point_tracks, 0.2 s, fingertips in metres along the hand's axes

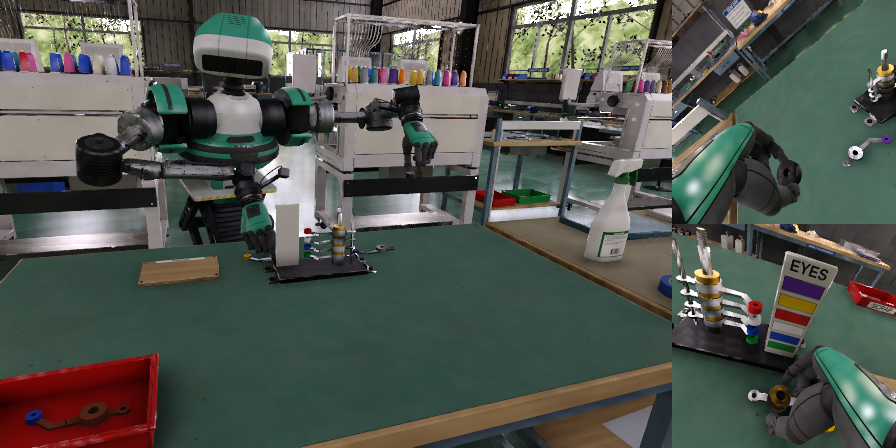R -151 74 1080, 32 88 34, 11 32 -94, 26, tips 15 18 124, 15 76 125, 6 43 74, -10 40 66, -21 39 59. L 208 -139 1162, -4 95 32, -33 -31 89, 15, tips 15 -26 124, 15 -67 125, 7 -45 63, -10 -43 56, -22 -42 51. Base. Camera 428, 3 -95 -31
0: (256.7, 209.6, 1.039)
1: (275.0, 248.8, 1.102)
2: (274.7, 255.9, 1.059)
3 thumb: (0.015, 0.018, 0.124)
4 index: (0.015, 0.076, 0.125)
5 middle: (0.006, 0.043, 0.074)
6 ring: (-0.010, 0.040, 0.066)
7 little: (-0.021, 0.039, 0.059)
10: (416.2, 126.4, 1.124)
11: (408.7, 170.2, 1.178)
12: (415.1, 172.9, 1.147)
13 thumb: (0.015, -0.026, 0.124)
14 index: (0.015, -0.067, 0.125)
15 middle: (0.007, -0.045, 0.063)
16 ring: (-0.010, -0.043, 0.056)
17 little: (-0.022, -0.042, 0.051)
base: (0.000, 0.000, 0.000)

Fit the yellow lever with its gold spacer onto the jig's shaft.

0: (256.7, 209.6, 1.039)
1: (274.9, 249.3, 1.098)
2: (274.6, 255.3, 1.062)
3 thumb: (0.015, 0.023, 0.124)
4 index: (0.015, 0.071, 0.125)
5 middle: (0.006, 0.044, 0.074)
10: (416.2, 126.3, 1.124)
11: (410.0, 170.7, 1.171)
12: (413.7, 172.2, 1.153)
13 thumb: (0.016, -0.040, 0.121)
14 index: (0.017, -0.054, 0.122)
17 little: (-0.021, -0.042, 0.051)
